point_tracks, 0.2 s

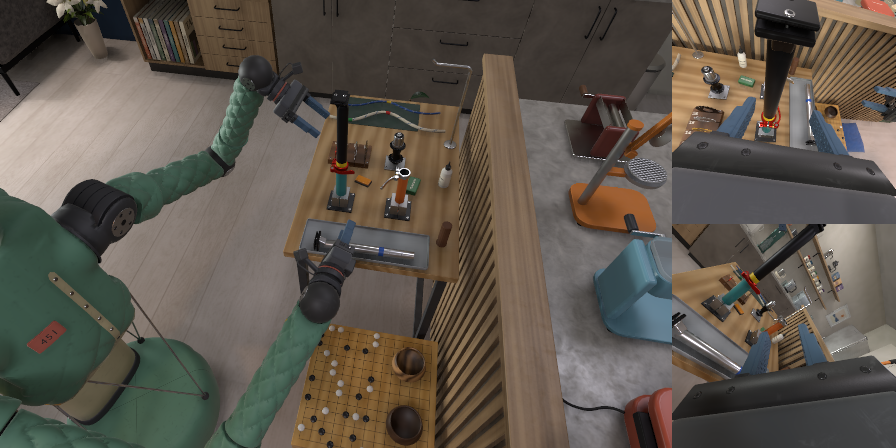R 27 16 1034, 30 -74 60, 34 -51 -79, 40. L -44 -276 1143, 78 54 30, -29 75 -60, 76. Camera 1051, 0 -62 -78
0: (331.0, 268.6, 0.962)
1: (341.5, 235.3, 1.058)
2: (350.3, 223.4, 1.010)
10: (283.0, 94.2, 1.107)
11: (313.4, 133.0, 1.114)
12: (324.4, 111.8, 1.171)

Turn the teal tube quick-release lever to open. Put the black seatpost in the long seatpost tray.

0: (333.7, 253.9, 1.014)
1: (343.0, 223.6, 1.111)
2: (348.3, 210.3, 1.063)
10: (283.9, 94.8, 1.107)
11: (314.4, 133.6, 1.114)
12: (325.3, 112.3, 1.171)
